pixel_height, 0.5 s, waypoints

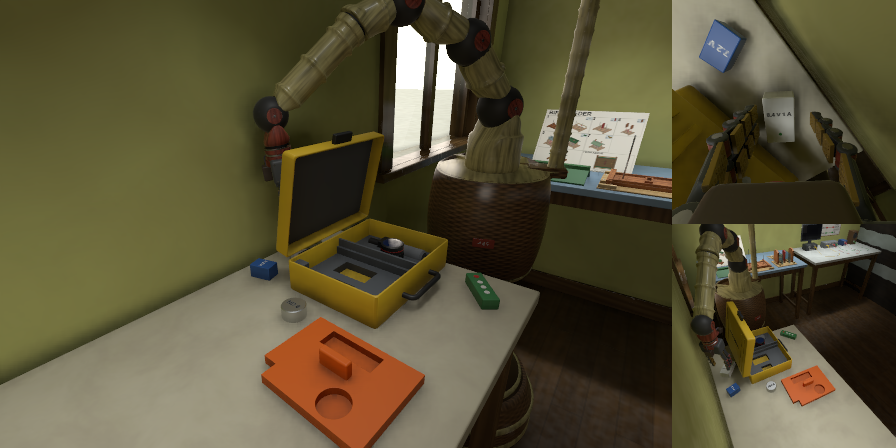R -122 357 876, 11 99 3, -23 0 97, 68. Base. Camera 454, -1 38 92, 100 2 0

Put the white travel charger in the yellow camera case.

R295241045499500501500
